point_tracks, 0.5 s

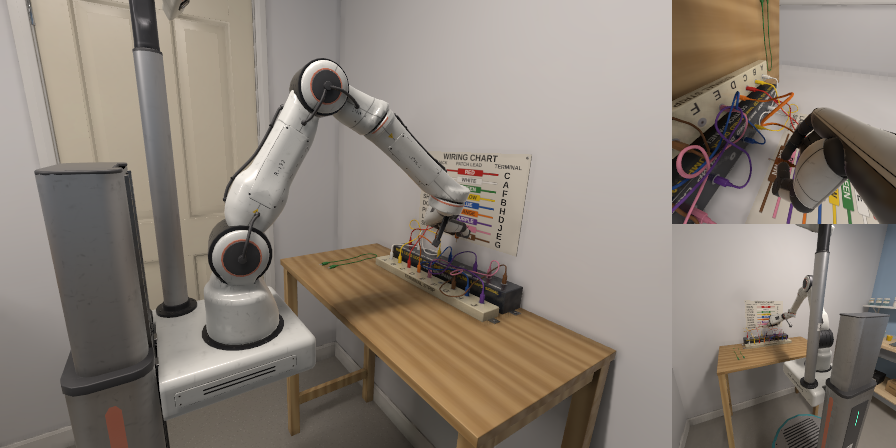R 402 32 1061, 74 43 51, -47 -21 86, 0, tips 24 53 154, 26 79 156, 9 64 89, -14 61 79, -31 59 72. Base. Camera 472, 1 -97 -24
0: (436.1, 216.7, 1.000)
1: (459.9, 233.4, 1.053)
2: (455.1, 232.0, 1.070)
3: (0.024, 0.053, 0.154)
4: (0.026, 0.079, 0.156)
5: (0.009, 0.064, 0.089)
6: (-0.014, 0.061, 0.079)
7: (-0.031, 0.059, 0.072)
base: (0.000, 0.000, 0.000)

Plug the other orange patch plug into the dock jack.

0: (441.8, 236.5, 1.044)
1: (465.4, 252.8, 1.091)
2: (461.0, 251.0, 1.108)
3: (0.025, 0.061, 0.150)
4: (0.027, 0.072, 0.153)
6: (-0.014, 0.062, 0.079)
7: (-0.030, 0.059, 0.072)
